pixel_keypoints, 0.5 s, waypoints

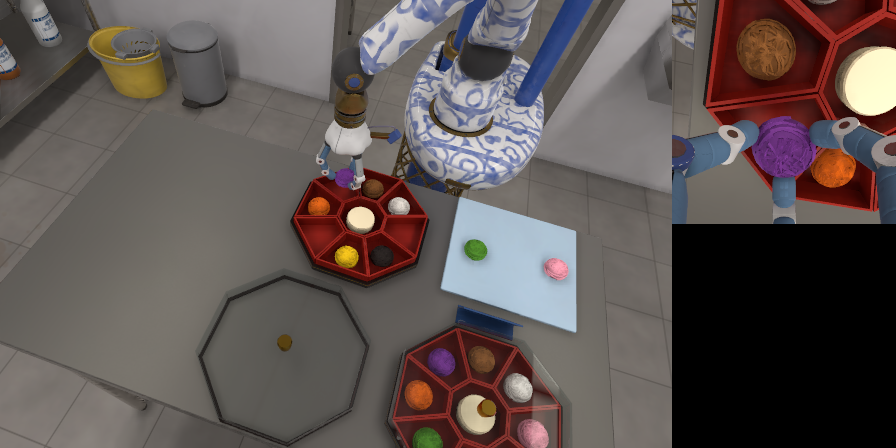R 21 -107 906, -3 61 79, -56 65 -52, 42, tips 0 -29 147, 25 15 146, -25 14 146. Base. Camera 757, 7 -56 -83

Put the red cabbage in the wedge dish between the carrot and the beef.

R508360507511416502499434511t500505498i494496498m506497498 B500500500
